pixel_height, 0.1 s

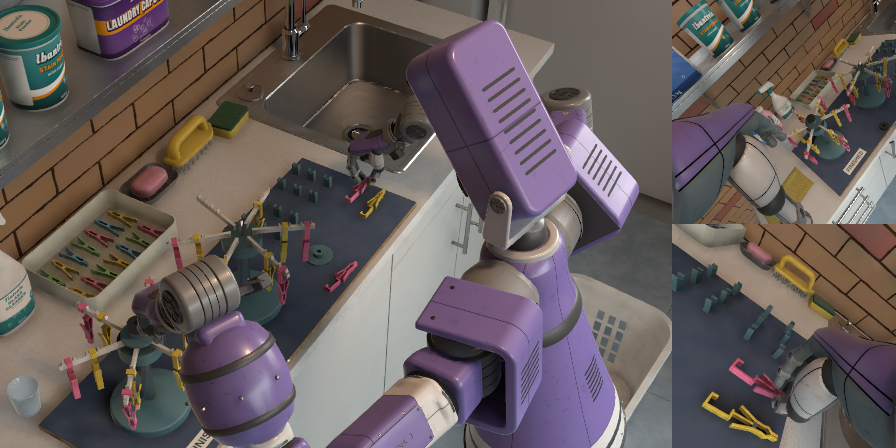R 73 1424 1672, 0 100 1, -86 -1 51, 7, tips 15 36 124, 24 59 125, 6 57 125, -10 40 60. L -197 1028 874, 0 100 0, 62 0 -78, 90, tips 15 6 124, 23 -99 125, 6 -99 125, -10 -40 66. Base. Camera 1477, 1 68 73, 100 -1 0

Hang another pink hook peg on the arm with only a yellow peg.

R365172069500500500493t501513495i499494498m500494497r500500498 L177344449500500500501t500500500i500500500m500500501r500500500 B500500500
